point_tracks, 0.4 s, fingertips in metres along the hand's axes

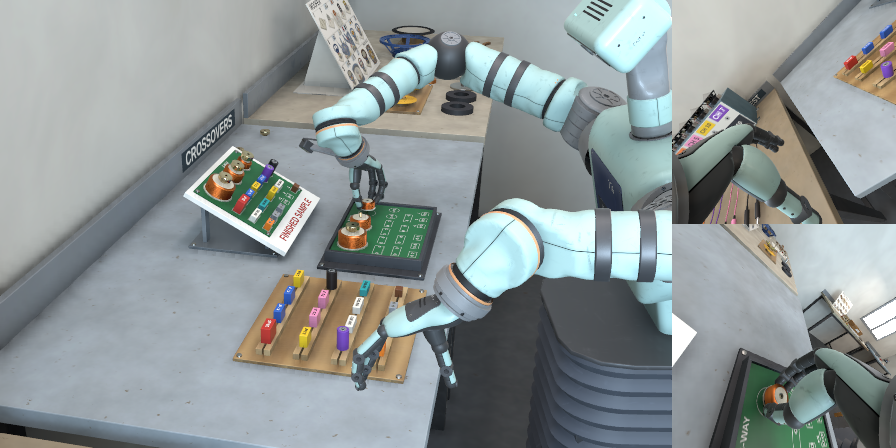R 60 -46 1658, 2 92 40, 68 -31 67, 24, tips 13 20 104, 18 56 105, 3 57 106. L 78 172 943, -1 91 41, 100 3 -4, 81, tips 13 10 103, 18 -89 104, 3 -90 105. Base. Camera 1538, 1 -91 -41
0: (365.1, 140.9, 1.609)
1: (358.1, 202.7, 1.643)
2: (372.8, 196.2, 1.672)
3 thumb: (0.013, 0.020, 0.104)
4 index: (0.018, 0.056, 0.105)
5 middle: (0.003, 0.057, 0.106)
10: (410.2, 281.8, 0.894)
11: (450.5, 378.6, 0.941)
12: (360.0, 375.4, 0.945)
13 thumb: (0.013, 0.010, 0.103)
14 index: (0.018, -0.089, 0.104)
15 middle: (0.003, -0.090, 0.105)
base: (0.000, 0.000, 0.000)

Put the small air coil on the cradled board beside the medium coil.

0: (365.3, 146.4, 1.614)
1: (360.7, 206.7, 1.653)
2: (370.4, 202.4, 1.672)
3 thumb: (0.015, 0.041, 0.098)
4 index: (0.017, 0.042, 0.101)
5 middle: (0.004, 0.050, 0.103)
10: (410.3, 281.9, 0.894)
11: (450.5, 378.8, 0.941)
12: (360.1, 375.5, 0.945)
